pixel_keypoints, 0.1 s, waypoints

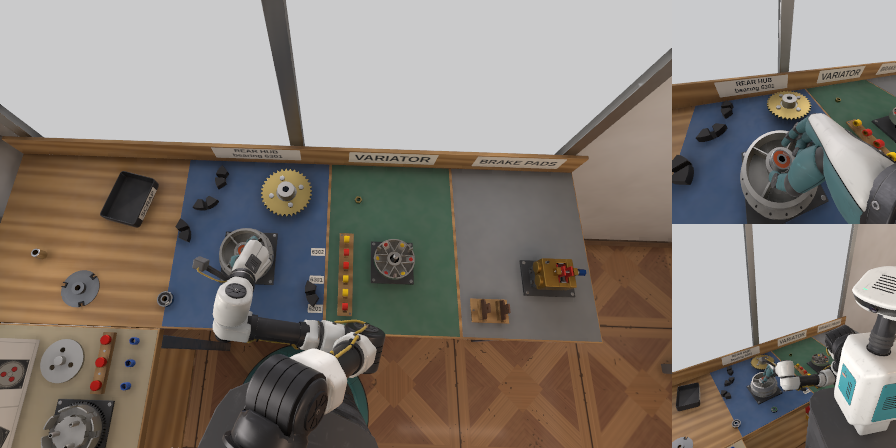R -245 69 1006, -43 -5 90, 62 -74 26, 27, tips 15 18 124, 15 76 126, 6 44 74, -10 41 64, -22 40 58. Base. Camera 1074, 1 -32 -95

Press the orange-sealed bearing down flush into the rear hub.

R415549491398549493413528494t500500500i500500500m500500500r500500501l501500501 B500500500
